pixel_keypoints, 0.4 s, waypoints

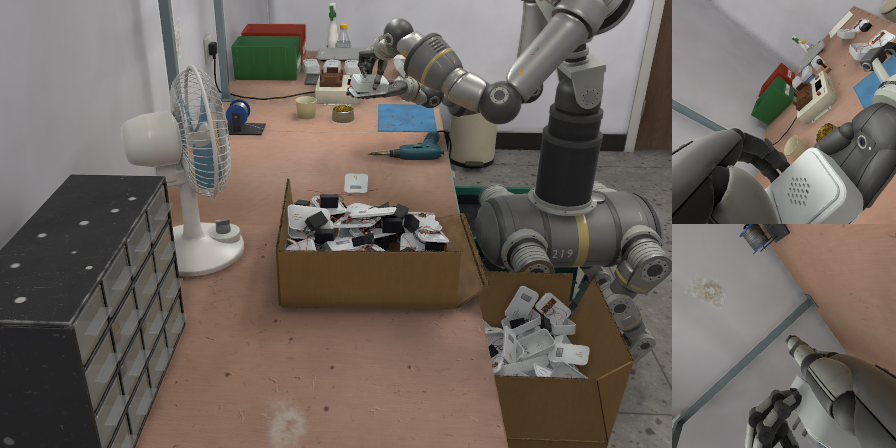R 95 -421 1917, -51 -62 -60, -80 60 7, 24, tips 47 87 62, 22 119 83, 3 129 86, -15 122 81, -34 104 70. L 93 -388 1904, -23 77 59, 31 63 -71, 49, tips 13 -6 104, 20 -68 105, 6 -68 105, -8 -36 47, -19 -35 43. Camera 1533, -1 -88 -48

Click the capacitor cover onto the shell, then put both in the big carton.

R554314500539260500528272500t500501500i500502497m500500500r500500500l500500500 L545223500537292503530277498t504456487i498520496m499520494r500501501l500500500
